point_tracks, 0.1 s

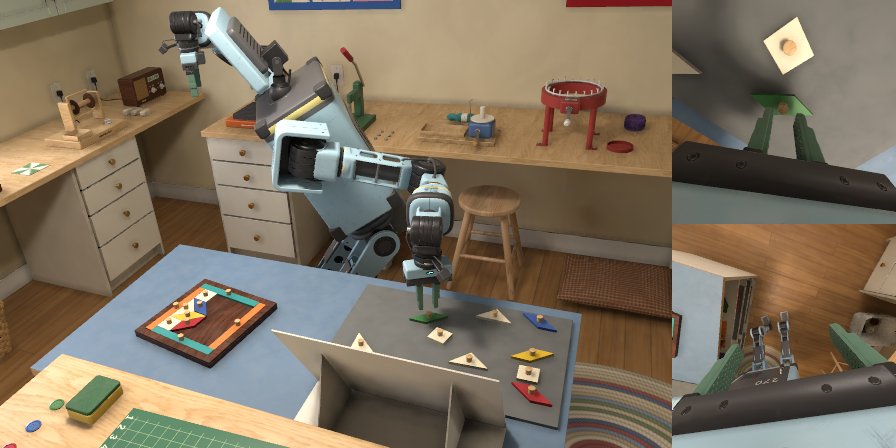R -460 -449 1983, 8 87 48, -11 -47 87, 110. L 229 198 1501, 8 87 48, -99 12 -6, 26. Base. Camera 971, -8 -87 -48
0: (188.2, 50.1, 1.925)
1: (193.5, 92.5, 1.926)
2: (197.1, 81.7, 2.040)
10: (426.3, 261.6, 1.444)
11: (417.6, 303.4, 1.500)
12: (435.9, 300.9, 1.502)
base: (0.000, 0.000, 0.000)

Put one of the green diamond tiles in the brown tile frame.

0: (188.1, 50.1, 1.925)
1: (193.5, 92.5, 1.926)
2: (197.0, 81.7, 2.040)
10: (426.5, 264.2, 1.446)
11: (418.1, 305.8, 1.502)
12: (436.3, 303.3, 1.505)
